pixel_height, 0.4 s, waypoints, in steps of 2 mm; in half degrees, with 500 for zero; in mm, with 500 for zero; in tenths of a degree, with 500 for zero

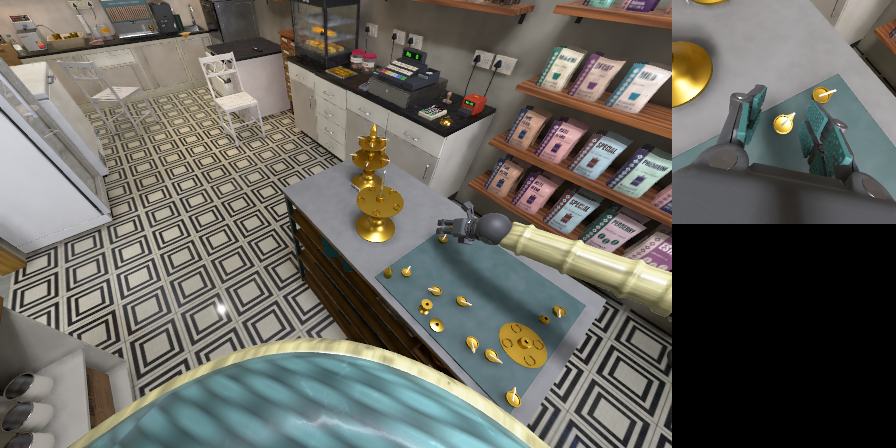R 412 693 605, -8 75 66, 98 18 -8, 54. Base. Camera 1646, 0 74 67, 100 0 0

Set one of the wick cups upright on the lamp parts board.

R447229472438546516492 B500500500
